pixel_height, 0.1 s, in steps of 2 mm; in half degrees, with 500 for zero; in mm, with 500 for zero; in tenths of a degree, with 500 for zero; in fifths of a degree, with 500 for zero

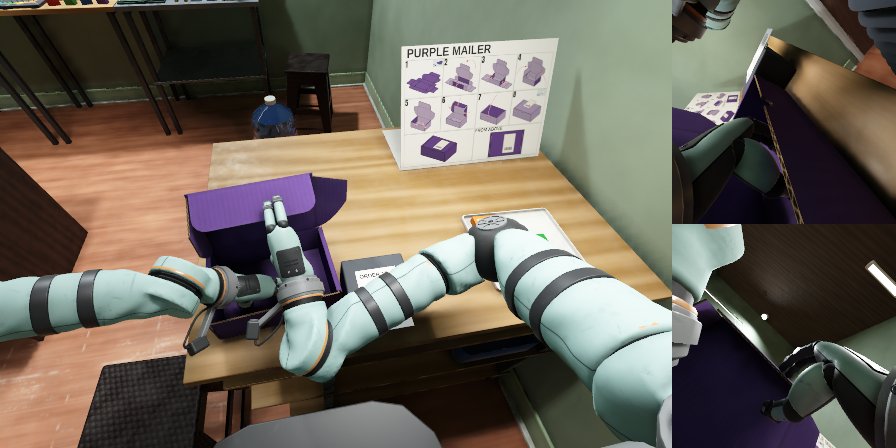R -91 385 311, -26 36 90, -10 -93 35, 44, tips 13 13 104, 18 69 104, 4 69 104. L -129 552 253, -7 97 24, -94 2 -35, 43, tips 13 -12 104, 18 -67 105, 3 -68 105. Base. Head -10 46. Camera 1388, 1 78 62, 100 -2 0

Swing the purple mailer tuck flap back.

R274217509489500497500t500498500i501500500m499497501 L263299413499500500512t502509500i502493500m500500500 B500500500
